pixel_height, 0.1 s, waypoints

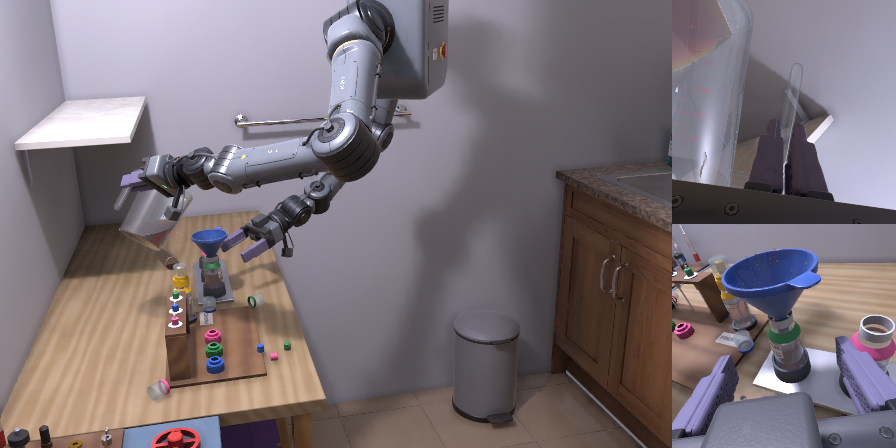R -279 610 1658, -73 31 -61, -64 0 77, 94. L -464 371 1458, -88 23 41, -45 -65 -61, 9. Base. Camera 717, -1 31 95, 100 3 0

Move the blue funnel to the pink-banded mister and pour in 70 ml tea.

R230238142500500500501 L130182345500500501491 B500500500
